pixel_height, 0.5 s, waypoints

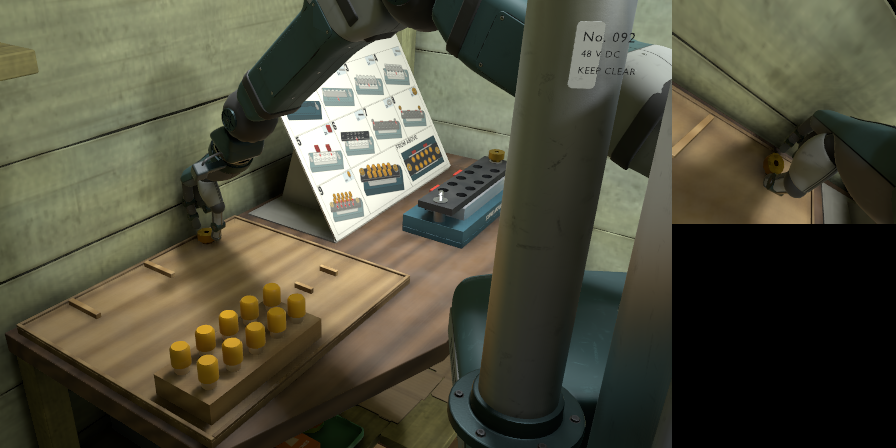R -204 478 961, 0 100 0, -70 0 72, 23, tips 15 20 124, 15 73 126, 6 43 74. Base. Camera 515, 0 44 90, 100 -1 0

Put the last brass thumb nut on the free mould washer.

R206229031500500500492t500506500i500494500m500500500 B500500500
